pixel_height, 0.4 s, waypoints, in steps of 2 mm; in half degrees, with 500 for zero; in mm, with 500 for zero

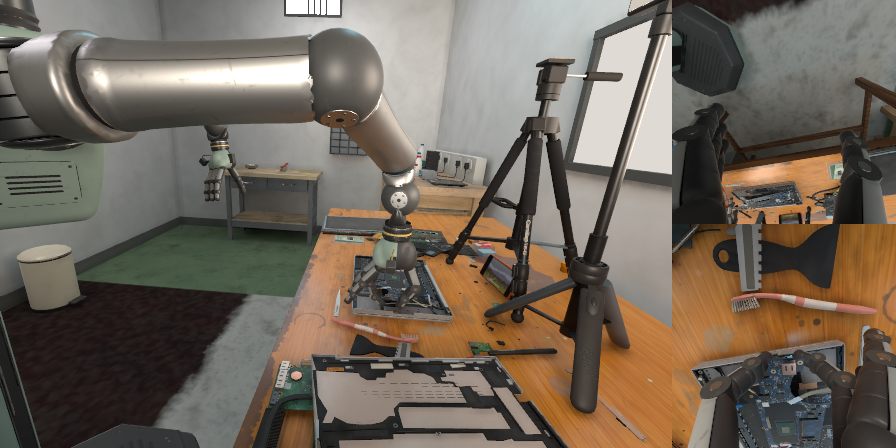R 136 347 600, 1 100 -1, -98 1 19, 22, tips 0 -22 144, 23 91 138, 0 18 146, -23 90 139. L -370 214 1059, 15 99 -7, 41 0 91, 126, tips 0 76 145, 23 -74 147, 0 -74 147, -23 -74 147. Camera 1148, 1 28 96, 100 -5 0

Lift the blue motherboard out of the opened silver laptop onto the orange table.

R362296400500524501495t500503500i500501499m500498499r500501500 L228192467
